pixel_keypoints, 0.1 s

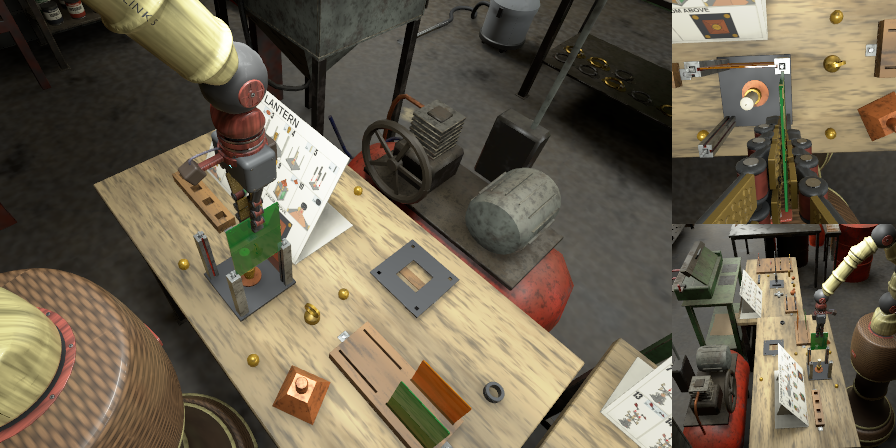R -142 -6 718, -7 61 79, 66 62 -42, 2. Camera 863, 6 -61 -79

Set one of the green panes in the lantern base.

R410424507415491504420501507
